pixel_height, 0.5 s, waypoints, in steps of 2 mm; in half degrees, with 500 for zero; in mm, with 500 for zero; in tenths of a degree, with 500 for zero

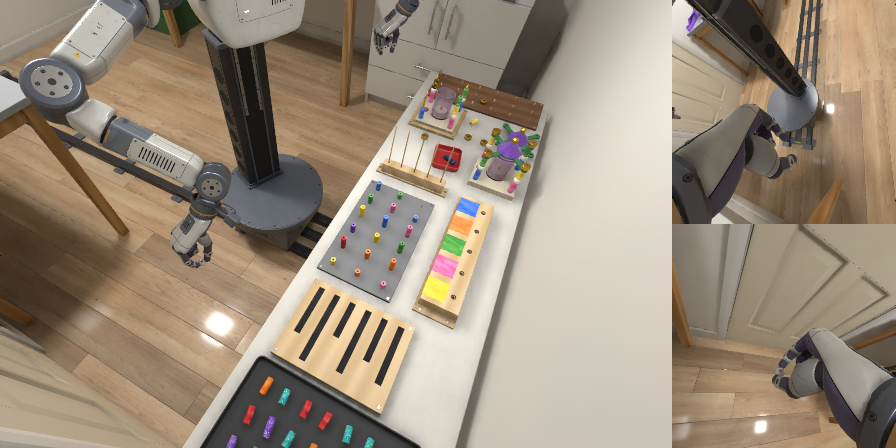R -307 797 448, 5 100 -7, -76 0 -64, 4, tips 15 33 125, 15 61 125, 6 44 67, -10 41 60, -22 41 54. L 201 675 1240, 17 99 2, 98 -17 13, 12, tips 15 -27 124, 15 -66 125, 6 -43 74, -10 -40 66, -21 -39 59. Base. Camera 1517, 3 81 58, 100 -4 0

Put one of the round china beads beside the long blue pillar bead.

R250203419498438491496t500505499i501495499m501500500r500500500l500500500 L385049421500500500501t500500500i500499500m500500500r500500500l500500501 B500500500
